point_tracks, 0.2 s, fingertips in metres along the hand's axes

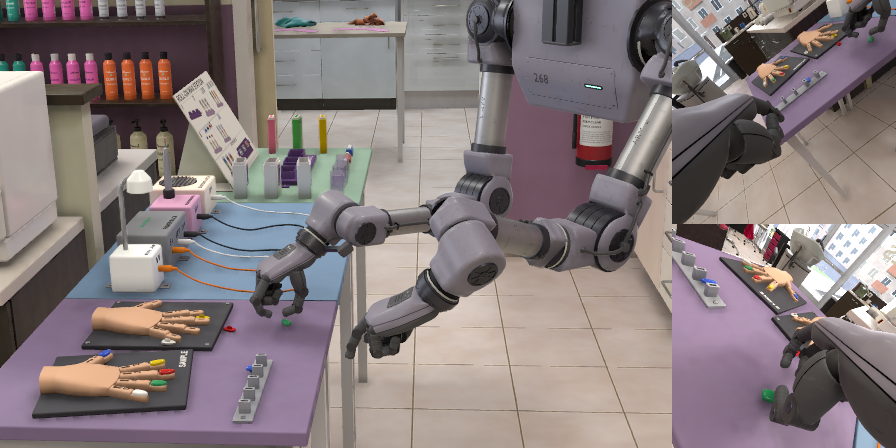R -110 171 1864, -11 97 20, -92 -2 -40, 11, tips 15 27 109, 22 65 109, 5 43 74, -11 40 66, -27 37 59. L 80 205 1491, -4 92 39, 97 12 -20, 0, tips 27 -83 88, 26 -110 121, 5 -41 64, -11 -37 59, -27 -37 55. Base. Camera 739, -2 -95 -30
0: (281.5, 253.0, 1.840)
1: (282.8, 316.2, 1.870)
2: (266.7, 316.4, 1.857)
3 thumb: (0.015, 0.027, 0.109)
4 index: (0.022, 0.065, 0.109)
5 middle: (0.005, 0.043, 0.074)
6 ring: (-0.011, 0.040, 0.066)
7 little: (-0.027, 0.037, 0.059)
10: (394.5, 289.5, 1.443)
11: (396.3, 363.6, 1.489)
12: (382.9, 361.6, 1.493)
13 thumb: (0.027, -0.083, 0.088)
14 index: (0.026, -0.110, 0.121)
15 middle: (0.005, -0.041, 0.064)
16 ring: (-0.011, -0.037, 0.059)
17 little: (-0.027, -0.037, 0.055)
base: (0.000, 0.000, 0.000)

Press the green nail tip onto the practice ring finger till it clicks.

0: (280.9, 250.3, 1.837)
1: (288.5, 311.7, 1.875)
2: (272.6, 313.7, 1.864)
3 thumb: (0.015, 0.028, 0.108)
4 index: (0.023, 0.065, 0.109)
10: (394.4, 289.5, 1.443)
11: (396.3, 363.6, 1.489)
12: (382.9, 361.6, 1.492)
14 index: (0.027, -0.111, 0.121)
15 middle: (0.005, -0.040, 0.064)
16 ring: (-0.011, -0.038, 0.059)
